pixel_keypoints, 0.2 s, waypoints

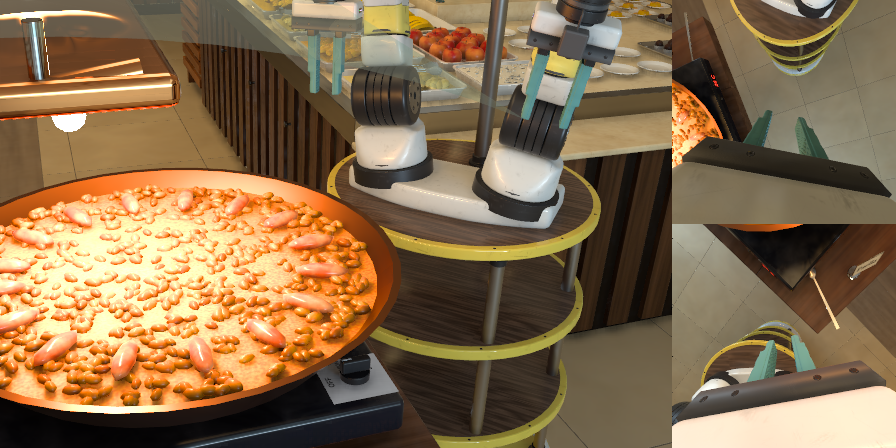R -18 -237 1437, -3 93 35, -97 -11 23, 27. L 292 -154 1159, -15 80 57, 96 26 -11, 42. Camera 699, 3 -89 -45

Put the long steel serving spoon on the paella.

R471225513484331511458329509 L732246489715368498678351490
